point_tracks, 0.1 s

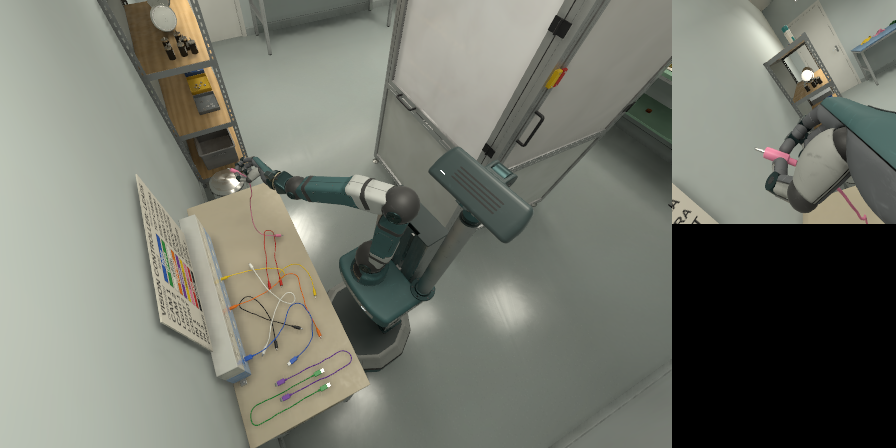R -346 -175 1046, -97 22 8, -16 -86 48, 2, tips 18 34 107, 18 56 108, 7 45 63. Base. Camera 1283, 1 -54 -84
0: (266.9, 163.2, 1.037)
1: (233.1, 173.9, 1.041)
2: (233.1, 168.9, 1.051)
3: (0.018, 0.034, 0.107)
4: (0.018, 0.056, 0.108)
5: (0.007, 0.045, 0.063)
base: (0.000, 0.000, 0.000)

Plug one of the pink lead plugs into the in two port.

0: (265.7, 161.0, 1.030)
1: (230.4, 169.4, 1.026)
2: (230.6, 164.9, 1.036)
3: (0.019, 0.040, 0.104)
4: (0.020, 0.050, 0.105)
